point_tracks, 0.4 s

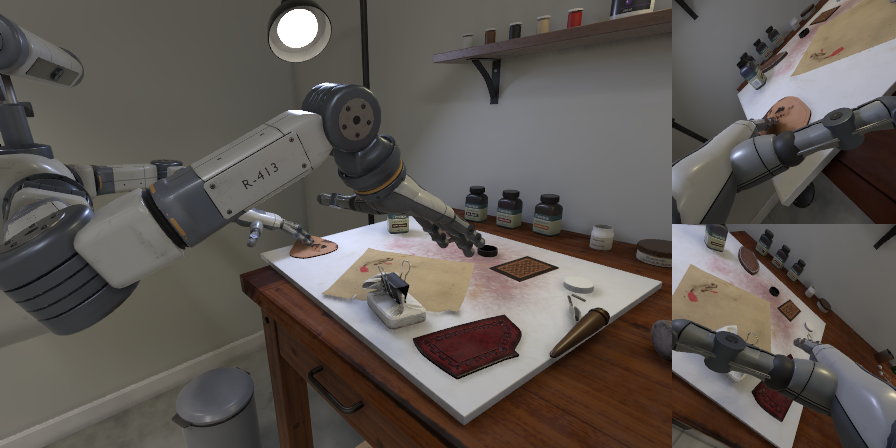R 88 62 467, 5 96 28, 80 -21 56, 96, tips 122 3 32, 26 137 105, 4 151 105, -16 136 106, -38 124 84. L -145 78 901, 21 92 34, -94 29 -20, 96, tips 122 -2 32, 25 -131 110, 5 -140 114, -15 -128 112, -39 -125 83. Camera 334, -6 -95 -30
0: (404.6, 178.1, 0.433)
1: (369.9, 285.6, 0.435)
2: (433.8, 259.8, 0.500)
3: (0.122, 0.003, 0.032)
4: (0.026, 0.137, 0.105)
5: (0.004, 0.151, 0.105)
6: (-0.016, 0.136, 0.106)
7: (-0.038, 0.124, 0.084)
10: (262.1, 209.4, 0.860)
11: (252.6, 262.3, 0.889)
12: (298.4, 247.6, 0.913)
13: (0.122, -0.002, 0.032)
14: (0.025, -0.131, 0.110)
15: (0.005, -0.140, 0.114)
16: (-0.015, -0.128, 0.112)
17: (-0.039, -0.125, 0.083)

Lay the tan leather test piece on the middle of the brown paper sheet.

0: (404.0, 177.9, 0.434)
1: (369.6, 285.3, 0.436)
2: (433.7, 259.4, 0.500)
3: (0.122, 0.001, 0.031)
5: (0.004, 0.150, 0.106)
6: (-0.017, 0.136, 0.107)
10: (250.2, 210.8, 0.849)
11: (240.0, 264.4, 0.876)
12: (286.6, 249.6, 0.905)
13: (0.122, -0.001, 0.031)
14: (0.025, -0.132, 0.110)
15: (0.002, -0.139, 0.115)
16: (-0.016, -0.133, 0.109)
17: (-0.039, -0.125, 0.084)
